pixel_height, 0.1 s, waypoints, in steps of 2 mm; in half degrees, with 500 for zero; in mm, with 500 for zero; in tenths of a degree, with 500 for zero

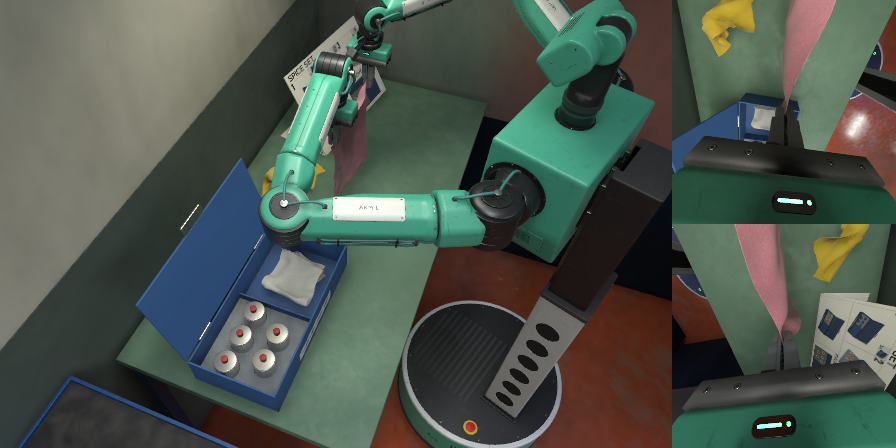R 84 928 1243, 0 100 0, -93 0 37, 2. L -11 929 1010, 0 100 0, 93 0 -37, 2. Base. Camera 2135, -1 78 62, 100 1 0

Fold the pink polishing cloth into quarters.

R367081604500500500498 L334138604500499500498 B500500500
